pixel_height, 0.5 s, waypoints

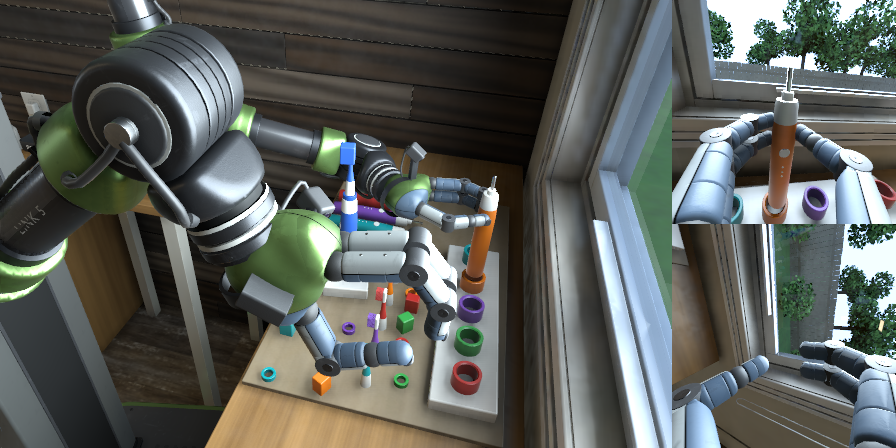R 69 282 243, 88 43 -20, 42 -90 -5, 29, tips 0 -24 129, 12 23 131, -12 23 131. L 223 444 629, 91 0 -40, -40 0 -91, 17, tips 0 18 144, 12 -16 146, -12 -17 146. Base. Camera 623, 1 60 80, 100 -1 0

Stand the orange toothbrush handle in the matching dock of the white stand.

R427339342500500500499t500500500i500500500m500500500 L482216171500500500486t500481492i500516494m500517493 B500500500
